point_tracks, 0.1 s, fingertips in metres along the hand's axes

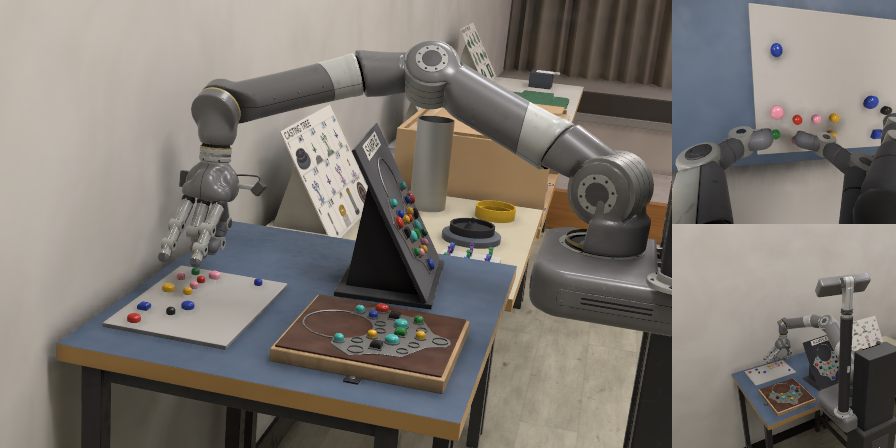R -244 57 1925, -10 98 16, -27 12 -95, 25, tips 0 -25 158, 30 124 157, 0 23 160, -30 125 157. Camera 1525, 8 -95 -29
0: (211.2, 190.2, 1.906)
1: (210.4, 251.2, 1.946)
2: (201.1, 254.9, 1.903)
3 thumb: (0.000, -0.025, 0.158)
4 index: (0.030, 0.124, 0.157)
5 middle: (0.000, 0.023, 0.160)
6 ring: (-0.030, 0.125, 0.157)

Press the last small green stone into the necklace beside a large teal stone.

0: (203.0, 194.6, 1.920)
1: (202.0, 254.9, 1.961)
2: (192.4, 258.7, 1.918)
3 thumb: (0.000, -0.026, 0.157)
4 index: (0.030, 0.124, 0.158)
